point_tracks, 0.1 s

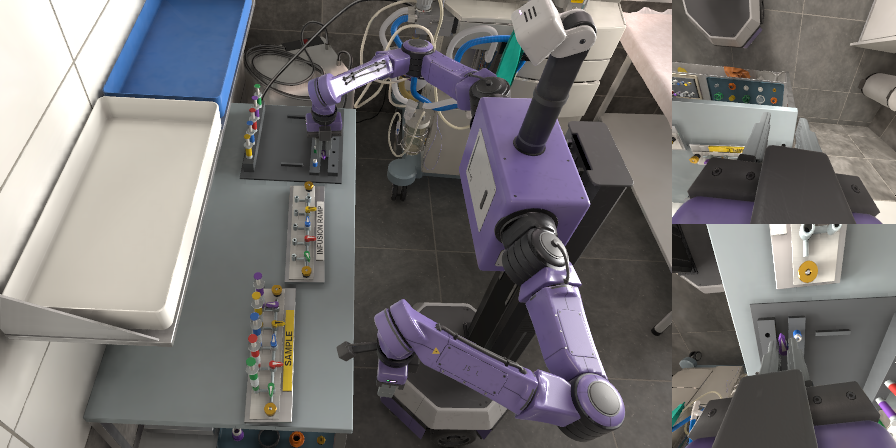R -37 -211 1554, -4 63 78, -99 6 -9, 14. L 98 301 1045, -4 63 78, -12 77 -63, 38. Camera 1159, 4 -63 -78
0: (323.0, 117.2, 1.460)
1: (328.2, 149.5, 1.555)
2: (316.4, 150.0, 1.552)
10: (393.4, 351.2, 0.952)
11: (384.5, 393.3, 1.027)
12: (386.4, 364.7, 1.064)

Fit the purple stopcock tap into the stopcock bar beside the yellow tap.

0: (318.9, 126.3, 1.437)
1: (323.6, 160.3, 1.527)
2: (313.3, 157.3, 1.533)
10: (393.4, 351.3, 0.952)
11: (384.5, 393.4, 1.027)
12: (386.4, 364.8, 1.064)
